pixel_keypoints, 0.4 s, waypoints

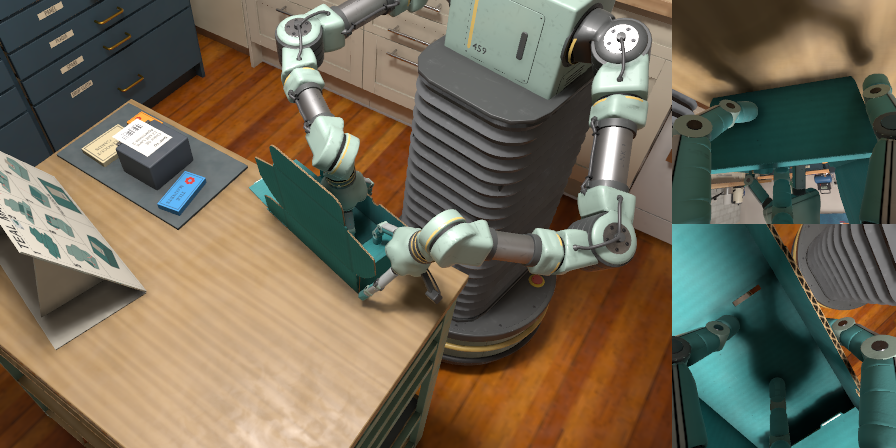R 27 -25 1326, 12 44 89, 93 26 -25, 79, tips 0 -54 146, 38 18 147, -44 16 145. L 98 70 1221, -35 20 91, -52 77 -37, 91, tips 0 85 146, 30 -19 146, -33 -23 147. Base. Camera 1031, -1 -64 -77

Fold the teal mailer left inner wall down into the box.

R506446506493476505530492509i484494496m501505503 L578535499542587501558522497t500501500i500500500m504504500 B500500500
